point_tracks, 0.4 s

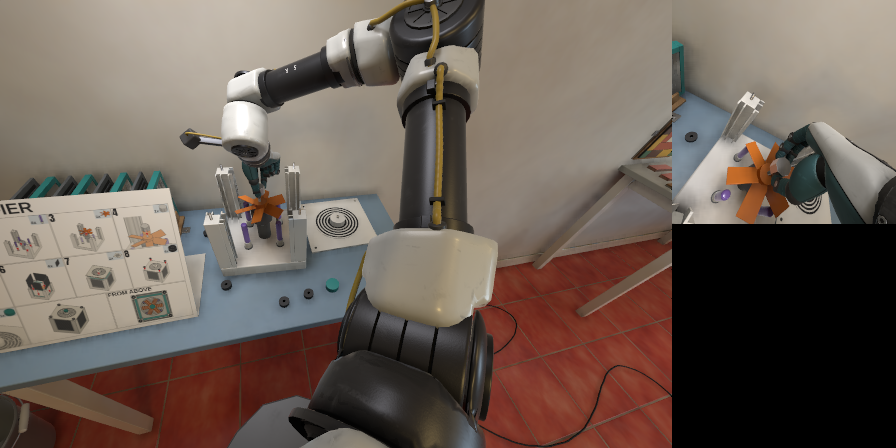R -192 -89 642, -9 71 70, -8 -70 71, 20, tips 15 28 124, 23 63 125, 6 63 125, -10 43 56, -22 42 51. Base. Head -64 42. Camera 610, 9 -71 -70
0: (251.1, 142.2, 0.558)
1: (256.8, 192.0, 0.628)
2: (258.9, 182.3, 0.656)
3: (0.015, 0.028, 0.124)
4: (0.023, 0.063, 0.125)
5: (0.006, 0.063, 0.125)
6: (-0.010, 0.043, 0.056)
7: (-0.022, 0.042, 0.051)
base: (0.000, 0.000, 0.000)
head: (-1.115, 0.734)

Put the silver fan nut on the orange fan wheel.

0: (251.0, 144.8, 0.560)
1: (257.1, 192.3, 0.635)
2: (258.4, 186.2, 0.653)
3: (0.015, 0.040, 0.121)
4: (0.022, 0.057, 0.123)
5: (0.006, 0.057, 0.122)
7: (-0.021, 0.042, 0.051)
head: (-1.113, 0.733)
